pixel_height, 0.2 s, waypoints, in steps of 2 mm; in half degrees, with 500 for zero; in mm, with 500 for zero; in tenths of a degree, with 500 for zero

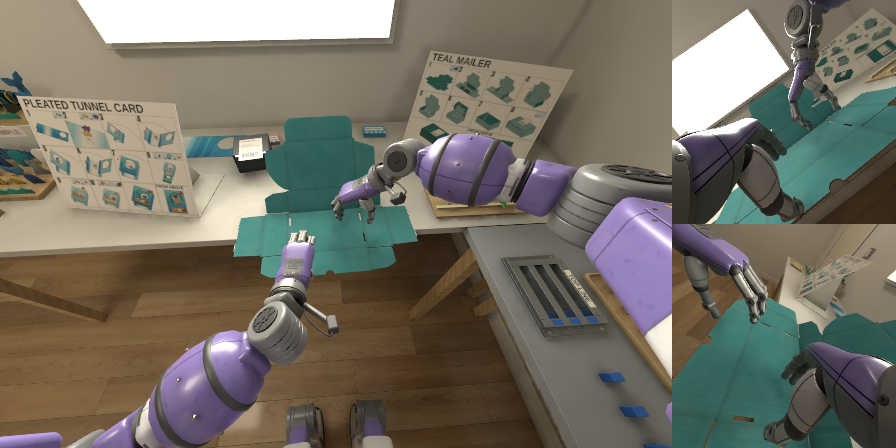R 50 487 381, 8 100 -3, -97 9 24, 65, tips 15 6 124, 21 87 125, 4 87 125, -12 87 122. L -65 488 255, 2 87 49, -3 49 -87, 65, tips 15 -7 124, 21 -87 125, 4 -87 125, -12 -88 122. Base. Camera 1329, 0 80 59, 100 0 0

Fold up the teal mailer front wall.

R351219414500498500499t500500500i500500500m500500500r500500500 L308264413514501499499t500500500i500500500m500501500r500500500 B500500500
